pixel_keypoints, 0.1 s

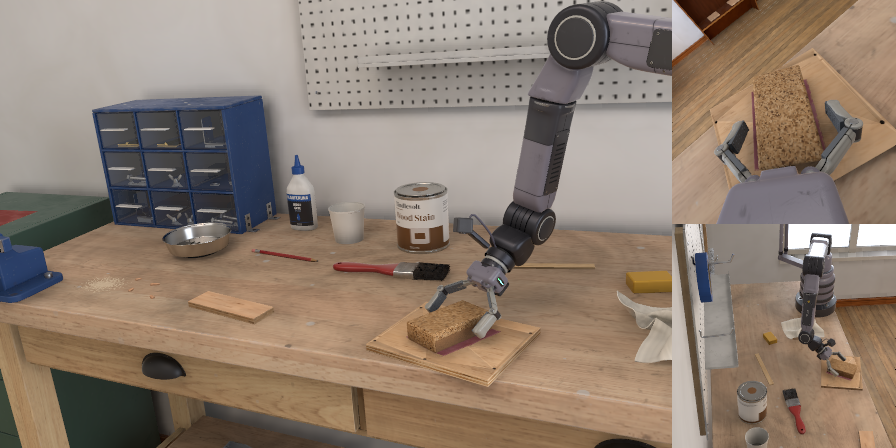R 168 144 974, -63 75 -22, -52 -20 83, 92. Camera 477, -9 -95 -30

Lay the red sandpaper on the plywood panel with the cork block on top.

R666523497646634497594599498
